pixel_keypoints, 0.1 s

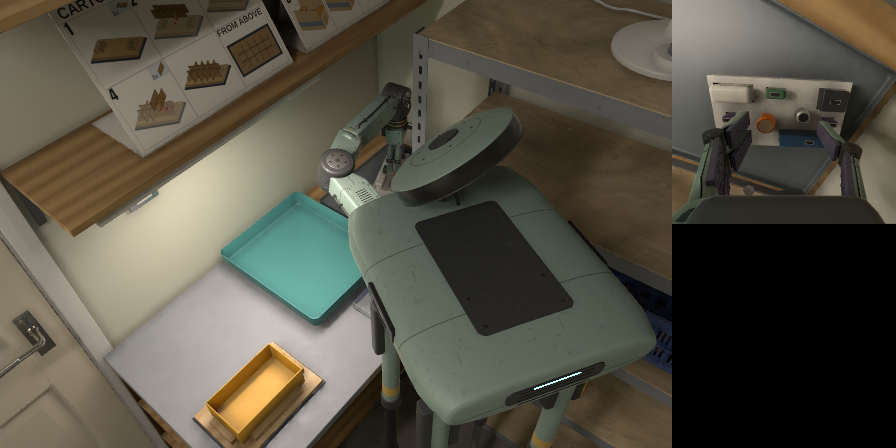R 201 -212 1886, 9 69 72, 29 -71 65, 84. Base. Camera 1300, -9 -70 -71

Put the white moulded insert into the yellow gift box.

R559359501556419501563389501 B500500500
